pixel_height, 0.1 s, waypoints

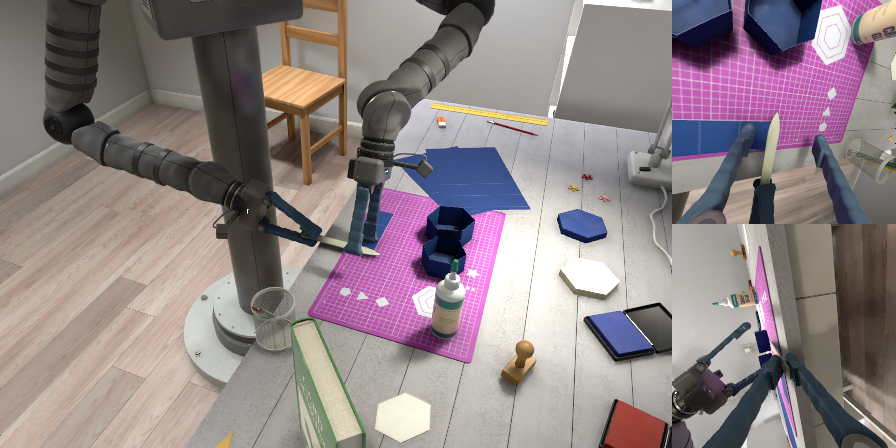R -54 653 809, 88 28 -39, -26 96 11, 4. L 43 627 761, -15 91 -38, -34 -41 -85, 88. Camera 667, -1 61 79, 100 1 0

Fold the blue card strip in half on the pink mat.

R312233019495500488496 L361241037499500500500
